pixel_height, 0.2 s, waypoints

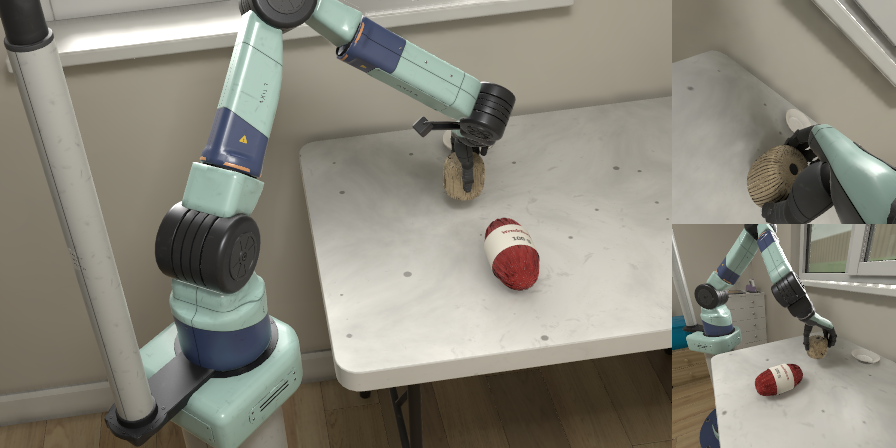R 163 1026 1454, 0 100 5, -6 -5 100, 66, tips 15 7 124, 21 88 126, 3 88 125, -12 82 122, -27 84 109. Camera 1125, -4 61 79, 100 7 0

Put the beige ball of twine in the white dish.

R463165106500500500485t501517499i499488500m500494500r500500500l500500500
